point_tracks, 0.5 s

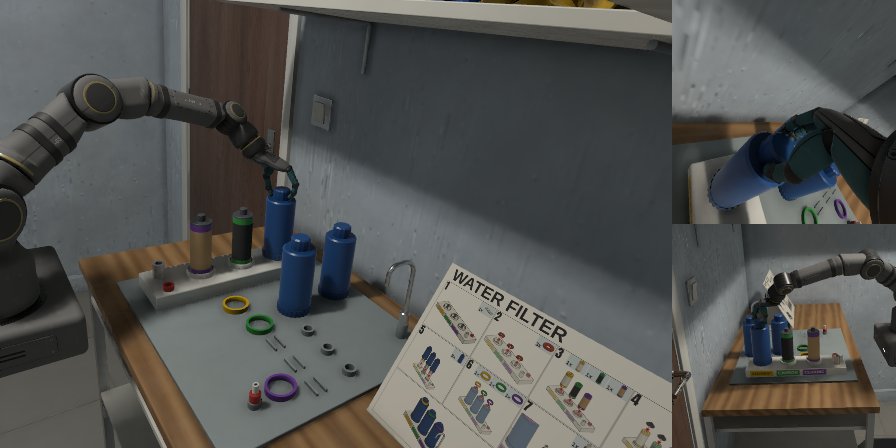R -137 -78 1132, 3 89 46, 97 8 -22, 38, tips 12 14 104, 21 66 106, 4 65 106. Base. Camera 608, 12 -91 -39
0: (275.8, 145.5, 1.077)
1: (269.3, 191.0, 1.139)
2: (291.4, 192.5, 1.126)
3: (0.012, 0.014, 0.104)
4: (0.021, 0.066, 0.106)
5: (0.004, 0.065, 0.106)
base: (0.000, 0.000, 0.000)

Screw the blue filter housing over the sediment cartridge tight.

0: (275.8, 146.0, 1.078)
1: (266.4, 191.4, 1.141)
2: (294.8, 193.2, 1.124)
3: (0.013, 0.003, 0.104)
4: (0.021, 0.072, 0.106)
5: (0.004, 0.072, 0.106)
